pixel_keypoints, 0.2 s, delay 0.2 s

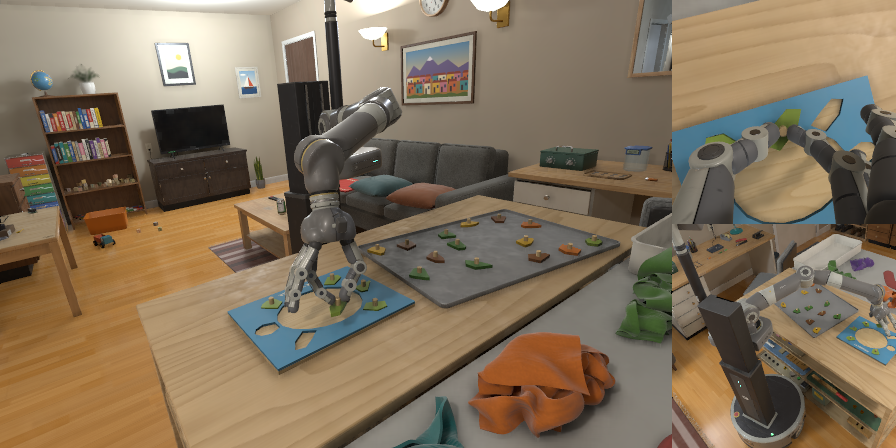R 1 141 791, 13 99 -1, -96 12 -25, 7, tips 0 -17 176, 30 95 176, 0 13 178, -30 94 176. Base. Camera 476, -8 -94 -32

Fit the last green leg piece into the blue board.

R459538461471626458461629460t500505498i500500500m500492497r500500500 B500500500
